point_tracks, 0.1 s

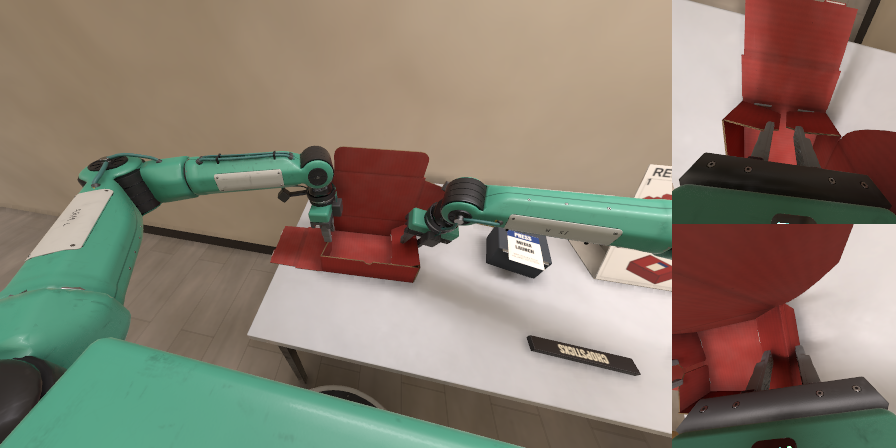R 207 46 614, -17 43 89, 96 27 6, 34. L -19 24 629, 11 71 70, 17 -71 69, 30. Base. Camera 542, 0 -70 -72
0: (435.8, 220.7, 0.508)
1: (401.4, 237.3, 0.612)
2: (419.9, 242.5, 0.616)
10: (321.6, 198.2, 0.545)
11: (329.8, 225.4, 0.646)
12: (326.4, 238.4, 0.612)
base: (0.000, 0.000, 0.000)

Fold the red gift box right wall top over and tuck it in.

0: (427.1, 226.4, 0.517)
1: (399.7, 240.5, 0.628)
2: (417.8, 243.9, 0.627)
10: (321.8, 202.1, 0.557)
11: (329.5, 228.1, 0.659)
12: (325.9, 241.7, 0.622)
